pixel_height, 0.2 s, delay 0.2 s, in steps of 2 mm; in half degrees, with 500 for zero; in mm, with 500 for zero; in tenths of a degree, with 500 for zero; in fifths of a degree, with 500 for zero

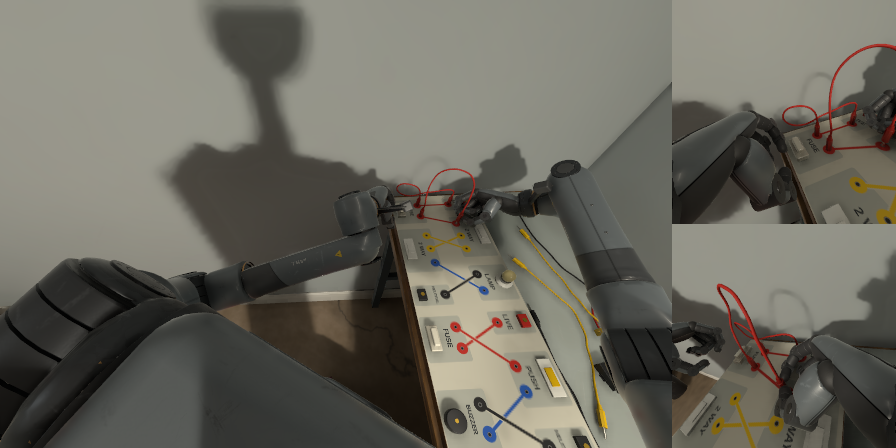R 313 526 422, -75 60 -27, -20 18 96, 0, tips 17 36 108, 25 57 109, 6 45 63, -14 43 56. L 136 515 427, 49 87 7, 3 7 -100, 9, tips 17 -28 107, 26 -65 109, 6 -43 75, -13 -40 67. Base. Head 28 52. Camera 1392, -1 79 61, 100 2 0

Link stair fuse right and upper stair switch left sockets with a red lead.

R459217432509501478501t501506498i499494496m500500500r500500500 L391214438500500500499t500500500i500500500m500500500r500500500 B500500500
